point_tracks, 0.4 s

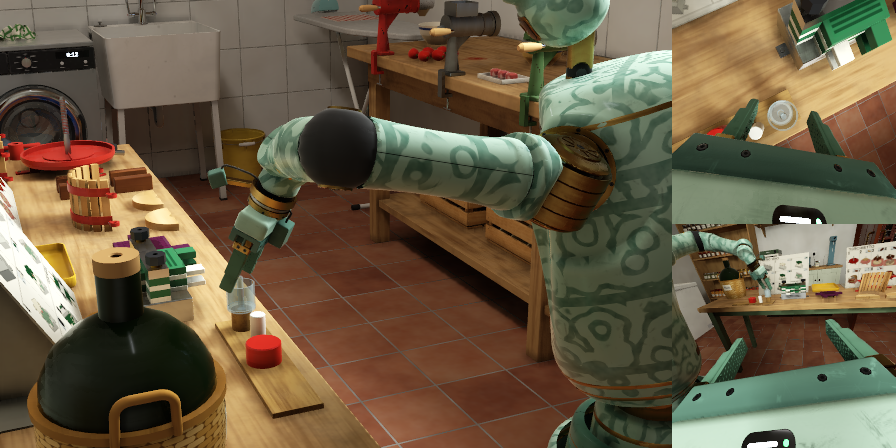R 338 -110 1776, -84 25 -48, -54 -38 75, 110. L -147 75 1373, -39 82 41, 29 -31 91, 69. Base. Camera 603, -2 -95 -32
0: (552.1, 153.5, 1.835)
1: (531.2, 177.9, 1.728)
2: (485.5, 155.8, 1.825)
10: (266.5, 206.6, 1.324)
11: (248.6, 262.0, 1.413)
12: (226.0, 283.4, 1.333)
base: (0.000, 0.000, 0.000)

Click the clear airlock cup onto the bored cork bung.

0: (552.2, 153.5, 1.834)
1: (531.4, 177.8, 1.727)
2: (485.6, 155.7, 1.825)
10: (264.9, 226.3, 1.336)
11: (247.1, 279.8, 1.426)
12: (224.6, 302.2, 1.346)
